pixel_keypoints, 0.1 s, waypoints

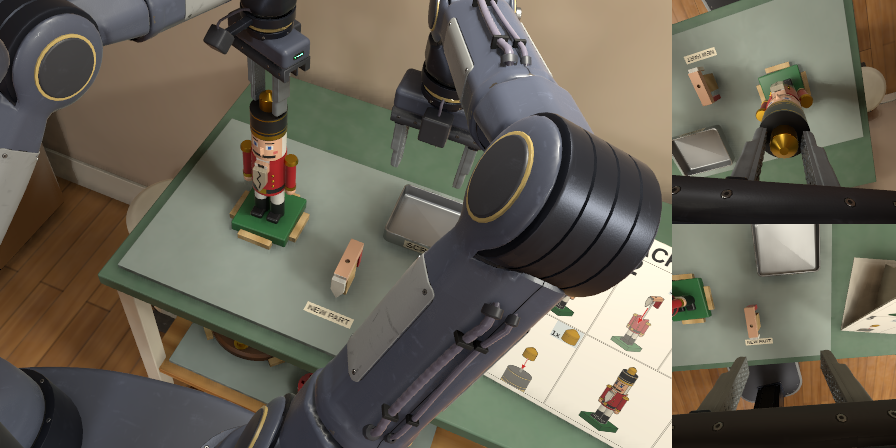R 117 -73 809, -8 61 78, 92 34 -18, 72. L -95 -179 908, -8 61 79, -72 -58 38, 34. Base. Camera 898, 8 -61 -79

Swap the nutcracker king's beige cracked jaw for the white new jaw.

R611302501557394501625429501 L432203501428293506436330495 B500499500
